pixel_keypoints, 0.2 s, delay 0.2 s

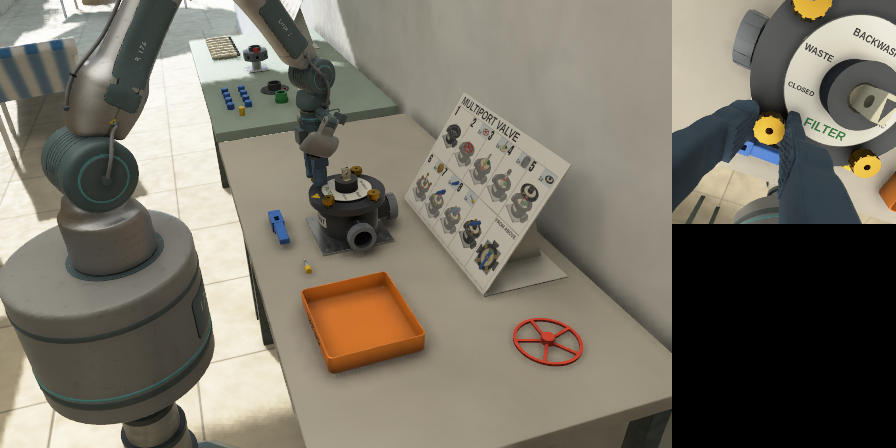R -38 -102 1343, 5 85 52, 40 46 -79, 25. Base. Camera 749, -5 -85 -53

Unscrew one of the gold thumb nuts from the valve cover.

R479361500478425504487441495 B500500500
